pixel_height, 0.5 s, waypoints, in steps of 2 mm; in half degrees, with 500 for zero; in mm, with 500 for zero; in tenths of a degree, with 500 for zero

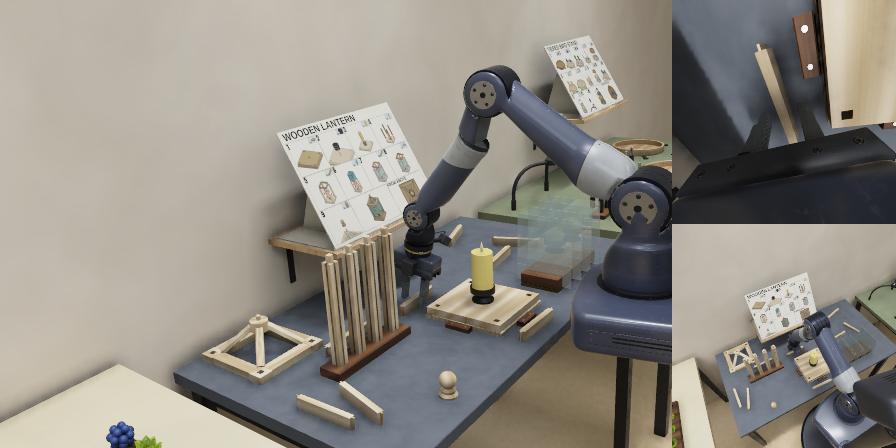R 126 712 1544, -13 99 10, 76 17 -63, 40. Base. Camera 1462, -3 31 95, 100 9 0

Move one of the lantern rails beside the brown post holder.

R413298372501500500460
